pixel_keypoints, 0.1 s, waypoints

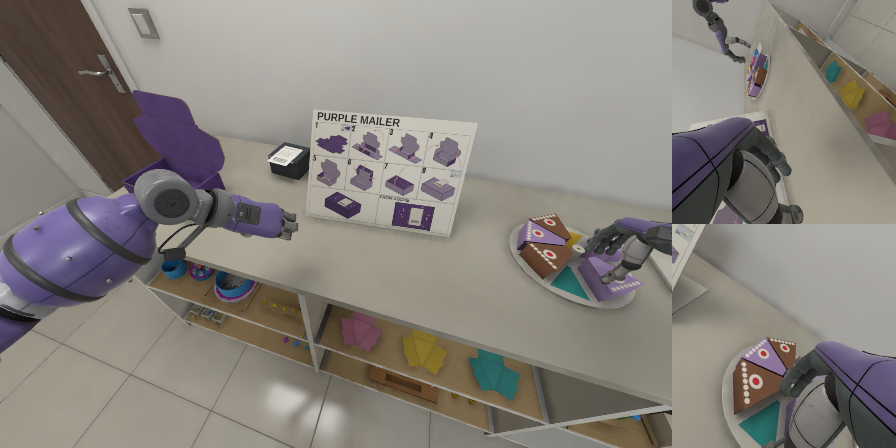R 518 74 476, 0 70 72, 38 -66 65, 61, tips 15 9 124, 21 85 125, 4 85 125, -12 86 121. L -135 20 534, 3 20 98, -100 -6 4, 34, tips 15 -22 124, 21 -71 125, 4 -71 125, -12 -71 121. Base. Head 0 46. Camera 522, 0 -70 -72

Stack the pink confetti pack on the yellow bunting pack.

R820489498770582494756531503i500500500m500500500r500500500 L420495501425511501452513501t500500500i500500500m500500500r500500500 B481430518 E495497
